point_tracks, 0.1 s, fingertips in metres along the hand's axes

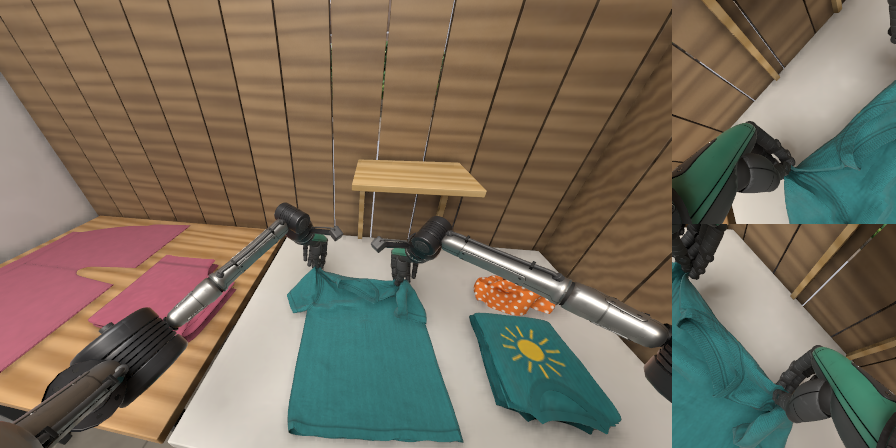R 172 157 616, 2 91 41, -5 -41 91, 0, tips 19 44 122, 19 60 126, 4 55 126, -13 49 121, -28 51 109. L -55 125 672, -4 91 42, -36 38 -85, 0, tips 16 -53 121, 23 -57 127, 1 -49 127, -12 -47 122, -27 -49 109. Base. Camera 1342, -2 -84 -54
0: (402.2, 242.0, 0.567)
1: (398.7, 282.6, 0.607)
2: (396.5, 277.9, 0.626)
3 thumb: (0.019, 0.044, 0.122)
4 index: (0.019, 0.060, 0.126)
5 middle: (0.004, 0.055, 0.126)
6 ring: (-0.013, 0.049, 0.121)
7 little: (-0.028, 0.051, 0.109)
10: (317.0, 229.0, 0.621)
11: (315.2, 266.6, 0.663)
12: (318.1, 263.0, 0.680)
13 thumb: (0.016, -0.053, 0.121)
14 index: (0.023, -0.057, 0.127)
15 middle: (0.001, -0.049, 0.127)
16 ring: (-0.012, -0.047, 0.122)
17 little: (-0.027, -0.049, 0.109)
base: (0.000, 0.000, 0.000)

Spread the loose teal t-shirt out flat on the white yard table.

0: (402.0, 242.2, 0.569)
1: (398.6, 282.7, 0.609)
2: (396.4, 278.1, 0.627)
3 thumb: (0.020, 0.075, 0.105)
4 index: (0.020, 0.035, 0.116)
5 middle: (0.005, 0.044, 0.120)
10: (317.2, 228.8, 0.624)
11: (315.5, 266.4, 0.666)
12: (318.3, 262.8, 0.683)
13 thumb: (0.020, -0.080, 0.103)
14 index: (0.019, -0.030, 0.115)
15 middle: (0.005, -0.037, 0.119)
